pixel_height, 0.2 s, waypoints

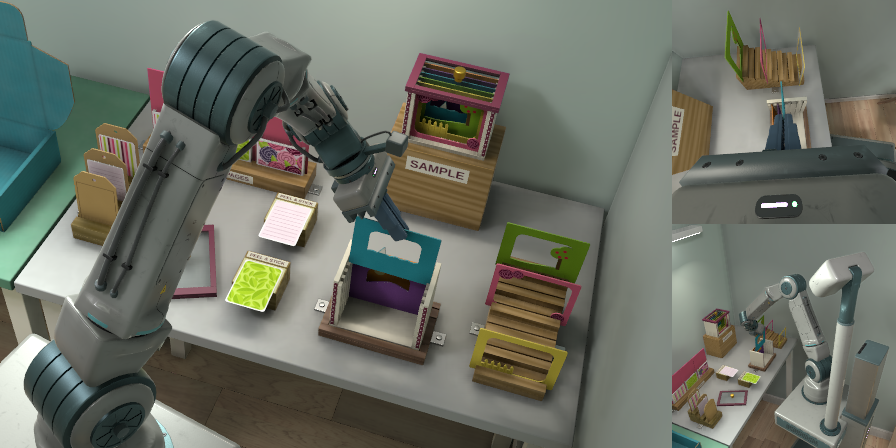R 155 944 922, 58 79 -17, -29 1 -96, 2. Camera 1158, 5 71 70, 100 -7 0

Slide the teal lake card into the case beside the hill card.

R395236198500500500498
